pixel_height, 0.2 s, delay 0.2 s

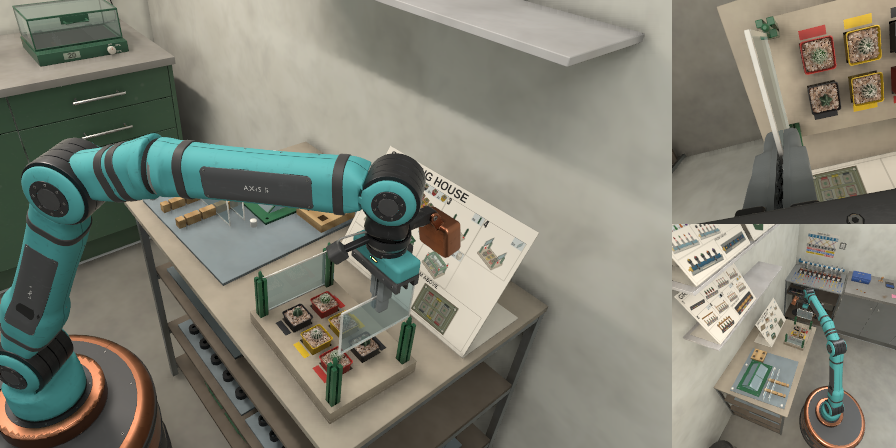R 99 626 628, 0 100 0, -59 0 81, 2. Base. Camera 865, 2 60 80, 100 -4 0

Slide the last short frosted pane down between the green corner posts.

R377306227500500500498 B500500500
